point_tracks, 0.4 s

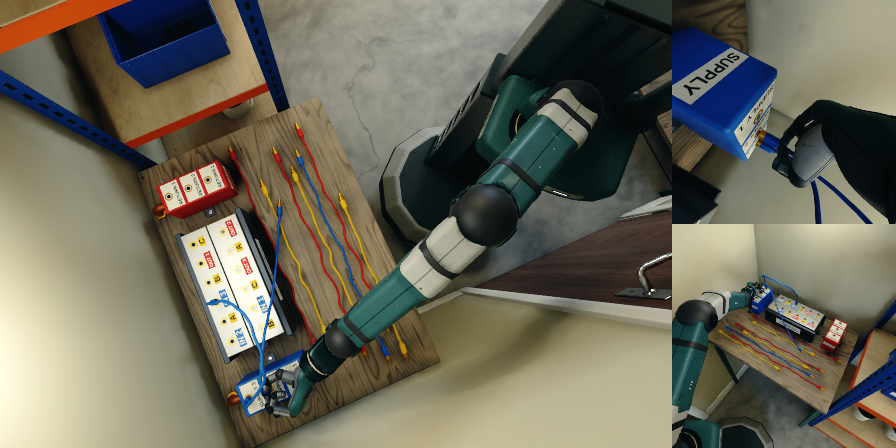R -157 365 855, -93 15 35, 11 99 -11, 0, tips 17 38 106, 19 53 108, 6 44 64. Base. Camera 1032, -1 -12 -99
0: (312.3, 394.2, 0.814)
1: (260.8, 389.3, 0.856)
2: (261.7, 399.0, 0.854)
3: (0.017, 0.038, 0.106)
4: (0.019, 0.053, 0.108)
5: (0.006, 0.044, 0.064)
base: (0.000, 0.000, 0.000)

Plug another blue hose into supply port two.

0: (313.2, 390.6, 0.840)
1: (263.4, 385.7, 0.883)
2: (264.2, 395.1, 0.881)
3: (0.022, 0.066, 0.082)
4: (0.026, 0.026, 0.082)
5: (0.006, 0.045, 0.063)
